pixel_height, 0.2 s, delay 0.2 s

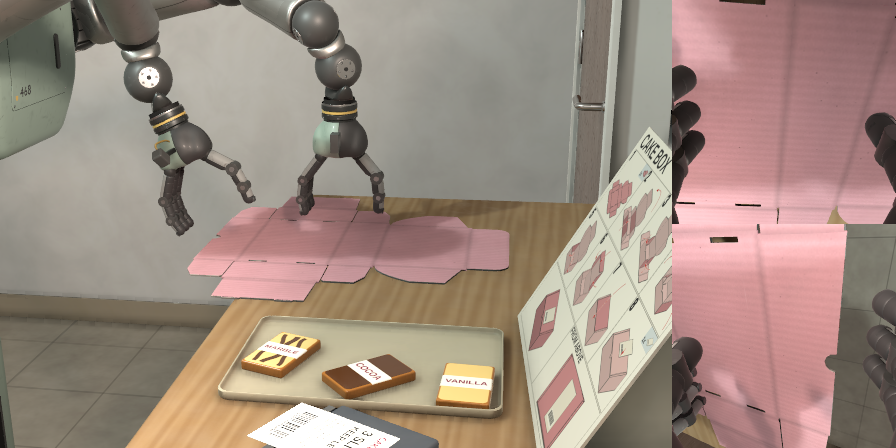R -208 438 1478, 41 91 -8, -90 42 15, 106, tips 0 -63 145, 23 61 146, 0 61 147, -23 61 147. L 3 451 1540, 1 100 1, 98 -1 -18, 106, tips 0 63 145, 23 -61 147, 0 -61 147, -23 -61 147. Base. Camera 508, 0 30 95, 100 2 0

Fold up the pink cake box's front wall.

R214208069500500500501t500500500i500501500m500501500r500501499 L342203056500500500499t500499499i500500499m500500500r500500500 B500500500
